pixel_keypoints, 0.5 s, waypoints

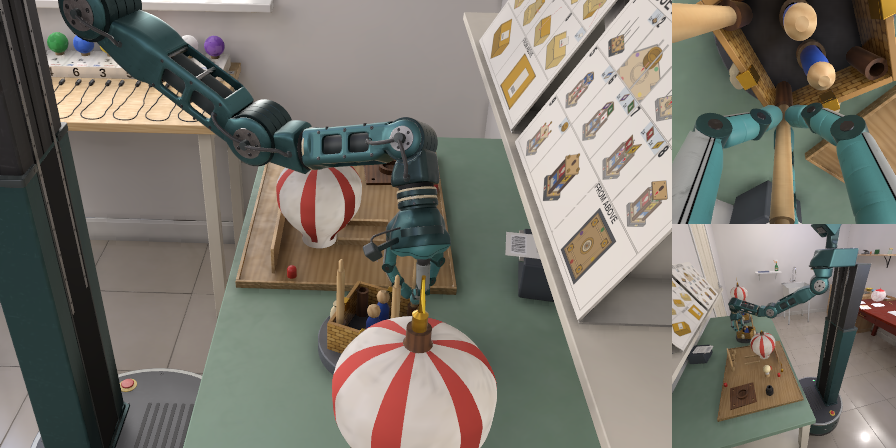R 125 107 1185, 1 83 56, -14 -55 82, 6, tips 0 -11 152, 9 5 152, -11 7 152. Base. Camera 838, 1 -84 -54

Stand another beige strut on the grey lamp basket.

R581506500579610497574588504t500494500i506504500m494503500 B500500500
